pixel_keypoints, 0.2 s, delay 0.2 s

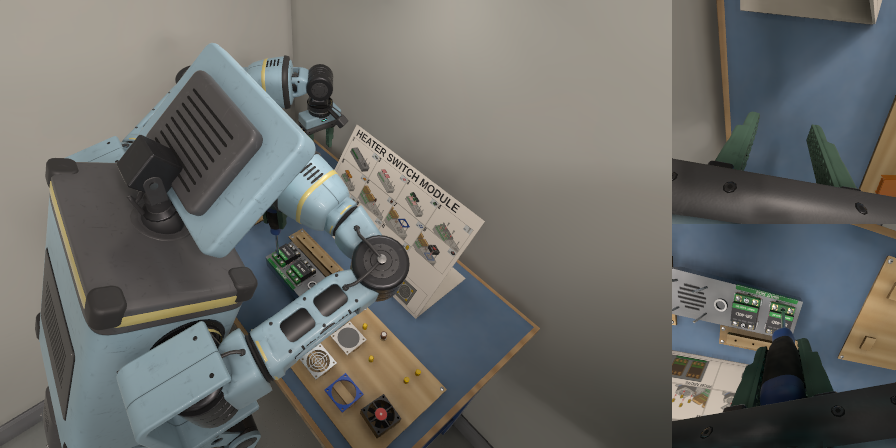R -140 -9 1013, -2 60 80, -92 -33 23, 29. L -47 -230 1300, -3 64 76, -85 38 -36, 51. Base. Camera 973, 4 -64 -76

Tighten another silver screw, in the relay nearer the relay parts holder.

R432441504440500500438490502 L483331501 B500500500
